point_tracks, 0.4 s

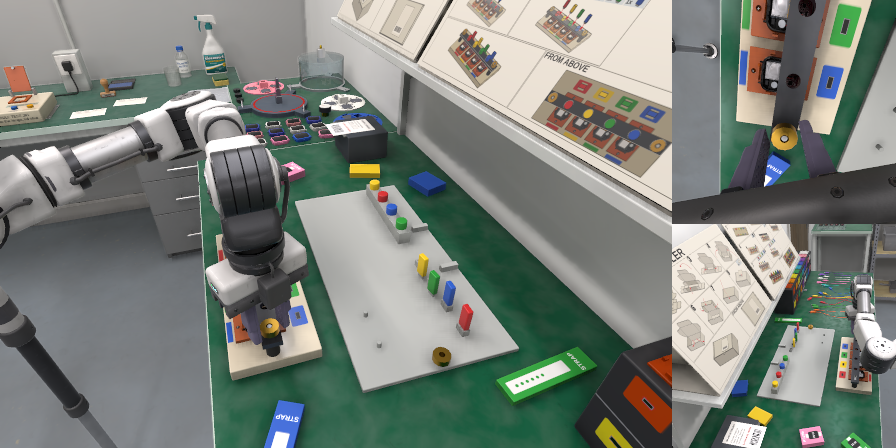R -90 136 543, 2 80 59, 77 -39 50, 33. Base. Camera 506, -2 -80 -59
0: (255.8, 256.6, 0.472)
1: (250.4, 334.5, 0.530)
2: (284.3, 314.3, 0.557)
base: (0.000, 0.000, 0.000)

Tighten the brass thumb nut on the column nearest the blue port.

0: (255.5, 256.8, 0.472)
1: (265.2, 340.5, 0.522)
2: (270.1, 309.1, 0.565)
